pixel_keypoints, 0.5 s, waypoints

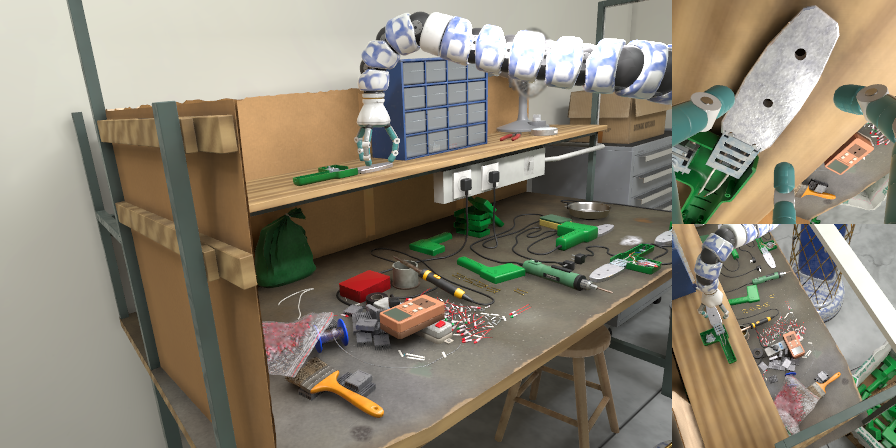R 106 -185 1303, 3 95 30, 61 22 -77, 78, tips 0 -48 146, 42 24 147, -40 23 146. Camera 555, -9 -96 -27

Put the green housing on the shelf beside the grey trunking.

R532327448528391461540400439t500499500i501501500m498501500
